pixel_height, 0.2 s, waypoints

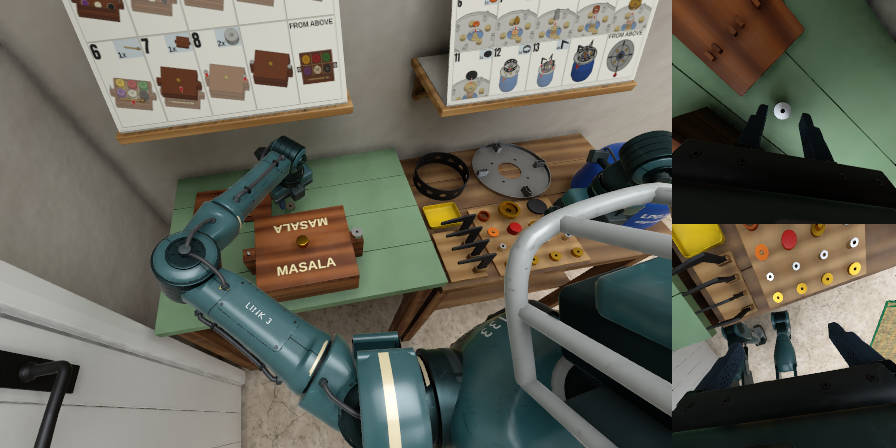R 446 532 314, 0 100 0, 100 0 6, 110. L -145 640 496, -15 97 18, 77 0 64, 42. Base. Camera 686, -3 84 54, 100 3 0

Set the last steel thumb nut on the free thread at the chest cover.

L289201037500500500500
